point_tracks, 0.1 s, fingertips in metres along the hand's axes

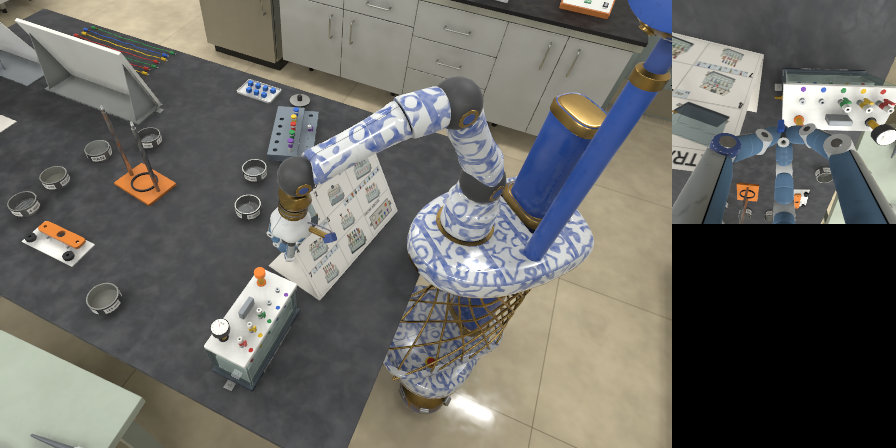R -110 58 1025, -15 58 80, -80 40 -45, 6, tips 0 -12 146, 10 5 146, -8 5 145. Base. Camera 1924, 4 -63 -78
0: (290.8, 217.7, 0.929)
1: (291.5, 246.2, 1.031)
2: (282.0, 251.0, 1.019)
3 thumb: (0.000, -0.012, 0.146)
4 index: (0.010, 0.005, 0.146)
5 middle: (-0.008, 0.005, 0.145)
base: (0.000, 0.000, 0.000)

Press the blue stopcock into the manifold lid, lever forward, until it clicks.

0: (276.7, 239.5, 0.929)
1: (279.1, 266.4, 1.030)
2: (269.7, 271.2, 1.019)
3 thumb: (0.001, 0.007, 0.134)
4 index: (-0.011, -0.010, 0.130)
5 middle: (0.007, -0.007, 0.134)
